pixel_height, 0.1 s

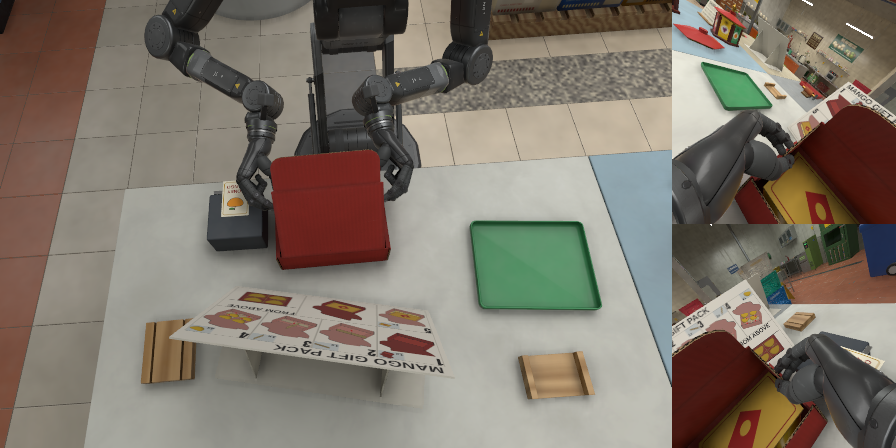R -153 774 390, 54 42 -73, -80 -1 -60, 1, tips 13 38 123, 24 55 126, 6 53 123, -10 43 56, -22 41 51. L 71 777 408, -39 34 -85, -91 0 42, 5, tips 15 -36 124, 24 -58 126, 6 -56 124, -10 -43 56, -22 -42 51. Base. Camera 894, -3 92 40, 100 3 0

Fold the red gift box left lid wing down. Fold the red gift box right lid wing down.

R274202118501499500499t501511496i498490496m500498499r500499500l500500500 L380193117500500500510t500506500i500494499m500493500r500500500l500501501
